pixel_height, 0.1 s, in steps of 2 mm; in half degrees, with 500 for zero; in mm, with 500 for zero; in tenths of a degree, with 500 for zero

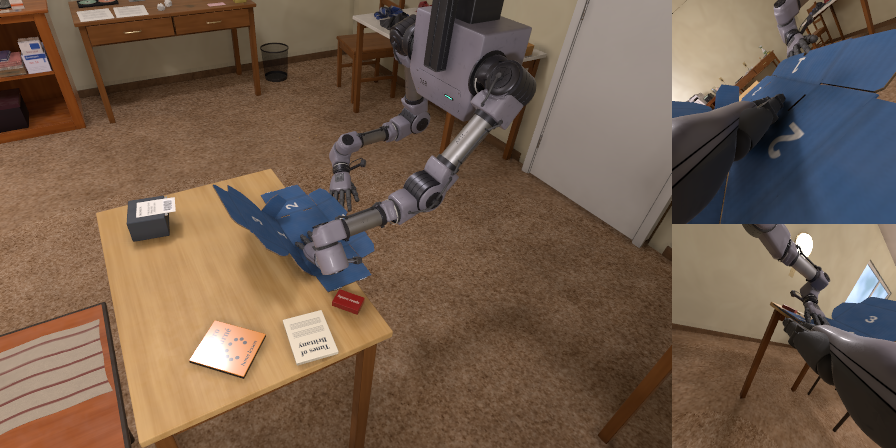R 68 997 1282, 19 88 -43, -16 -40 -90, 30, tips 55 104 74, 30 143 97, 5 153 102, -20 144 99, -44 122 85. L -26 984 983, -8 98 20, 29 22 -93, 35, tips 55 -104 74, 31 -148 90, 5 -160 93, -21 -150 91, -44 -123 85. Base. Camera 1702, 1 64 77, 100 -2 0

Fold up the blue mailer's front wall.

R345204365501498515500t501500500i500500500m500500500r500501498l501500500 L322268353494498496484t500500500i500504504m500507509r501506507l500500500 B500500500
